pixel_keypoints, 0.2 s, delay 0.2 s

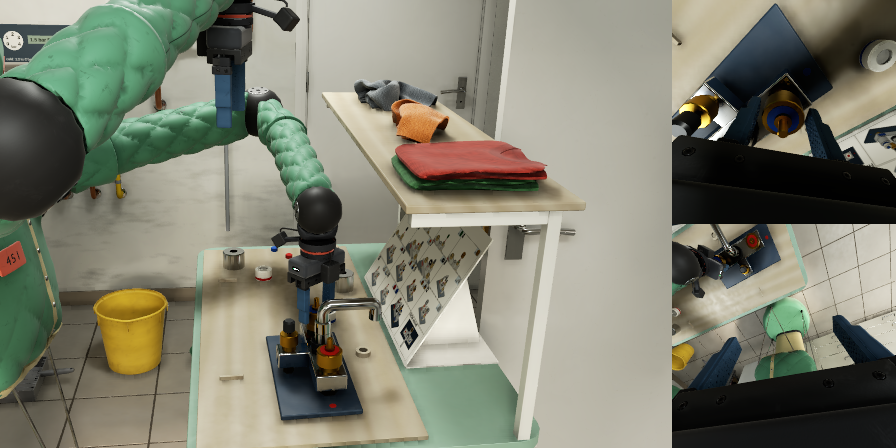R -151 -165 1064, -3 94 34, -3 34 -94, 110. L -39 170 1422, -3 94 34, 68 -23 70, 54. Camera 1593, 3 -94 -35

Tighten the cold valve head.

R394201500 L480544499477616505482642493
